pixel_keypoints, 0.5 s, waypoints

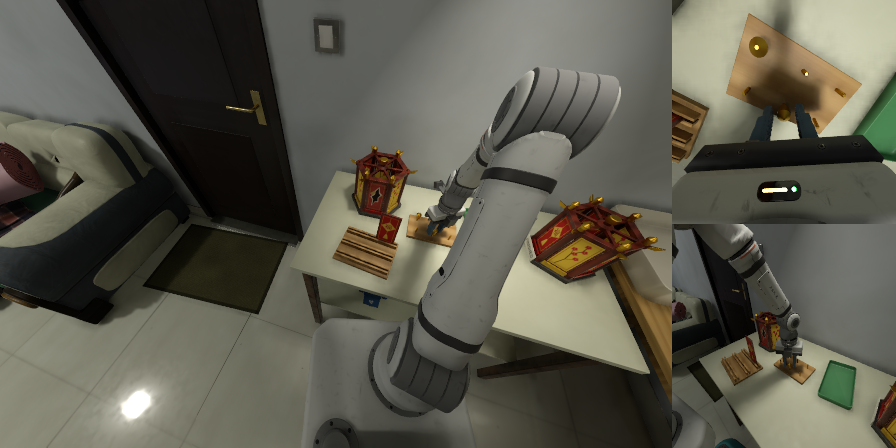R 361 22 818, 0 61 79, 97 -21 16, 32. Base. Camera 706, 0 -62 -79

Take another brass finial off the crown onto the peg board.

R613438405592480418605476416 B500500500
